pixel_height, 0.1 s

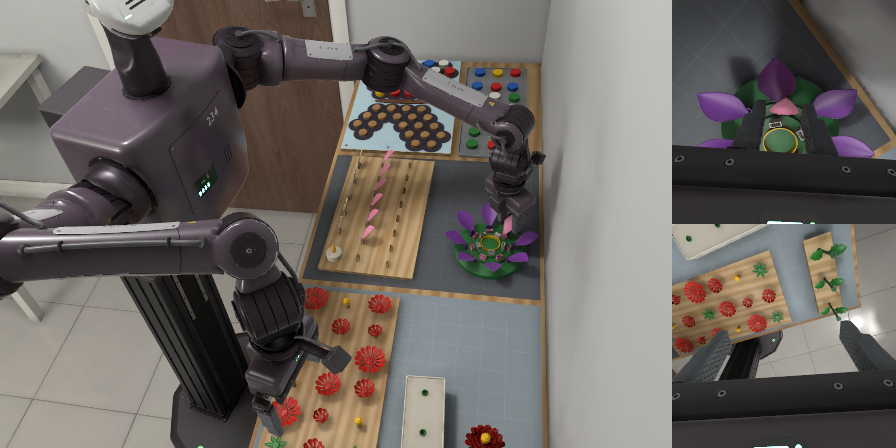R -148 813 444, 0 100 0, -40 0 -91, 110. L 276 1121 1008, 9 99 6, 53 0 -85, 34. Base. Camera 1191, -8 73 68, 99 11 0

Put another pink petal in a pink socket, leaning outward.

R294389378 L509220073500500500506 B500500500
